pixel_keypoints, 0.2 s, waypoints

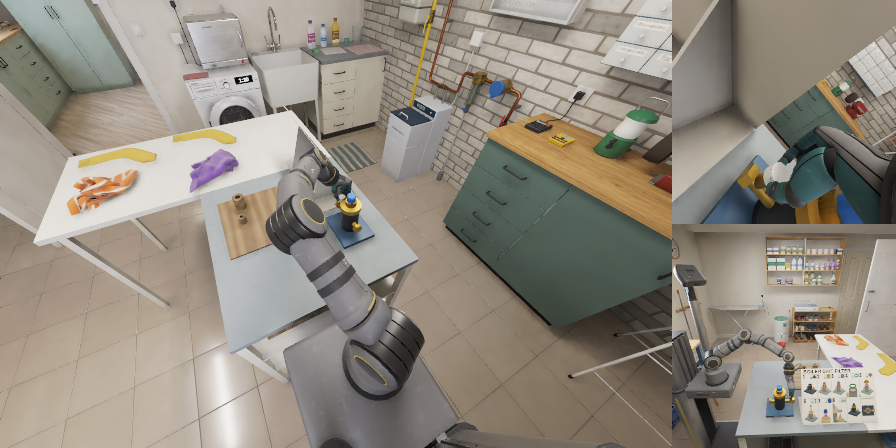R 22 -101 847, 0 67 74, 88 -35 31, 11, tips 10 22 104, 13 55 105, 6 36 56. Base. Head -26 50. Camera 694, 0 -64 -77

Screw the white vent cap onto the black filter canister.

R504417500502459504507458495t504516495i502486495m500500498 B500500500 E500500
